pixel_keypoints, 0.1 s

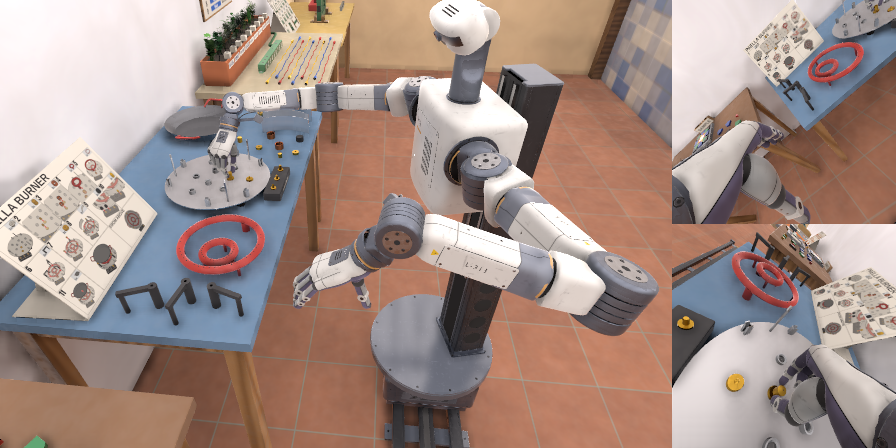R -359 -176 1443, 1 78 63, -36 59 -73, 8, tips 16 31 124, 16 64 125, 6 45 69, -10 41 62, -22 40 56. L -3 135 784, 0 78 63, 98 12 -16, 96, tips 15 12 123, 21 -106 124, 4 -106 125, -13 -107 122, -28 -104 102. Base. Camera 819, -1 -78 -63

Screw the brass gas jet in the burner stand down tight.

R387373500395419498392423503t490502500i509498500m500500499r500500500l500500500 L497536500 B500500500
